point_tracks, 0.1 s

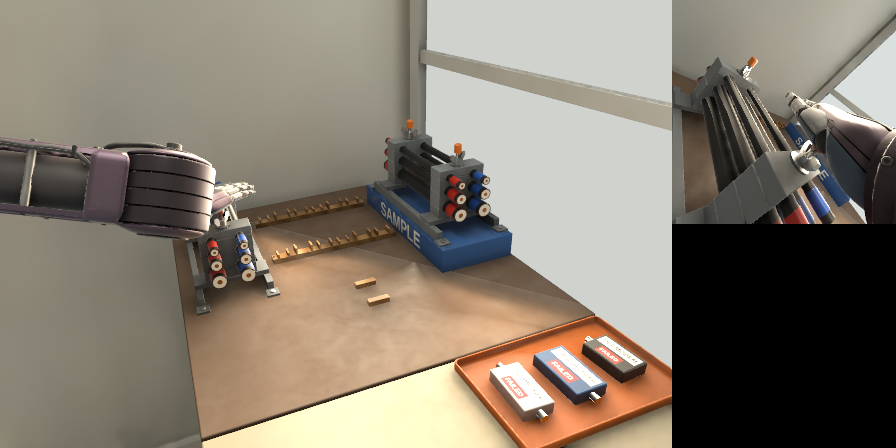R -211 3 955, 26 59 77, 35 -80 49, 25, tips 47 87 62, 23 120 82, 4 129 86, -15 122 82, -34 103 72. Base. Camera 529, -7 -89 -44
0: (192.1, 183.3, 0.863)
1: (217.1, 234.3, 0.944)
2: (227.9, 215.3, 0.966)
3: (0.047, 0.087, 0.062)
4: (0.023, 0.120, 0.082)
5: (0.004, 0.129, 0.086)
6: (-0.015, 0.122, 0.082)
7: (-0.034, 0.103, 0.072)
base: (0.000, 0.000, 0.000)

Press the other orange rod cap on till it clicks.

0: (193.1, 187.1, 0.866)
1: (217.7, 237.7, 0.947)
2: (228.4, 218.7, 0.969)
4: (0.022, 0.120, 0.082)
7: (-0.033, 0.103, 0.072)
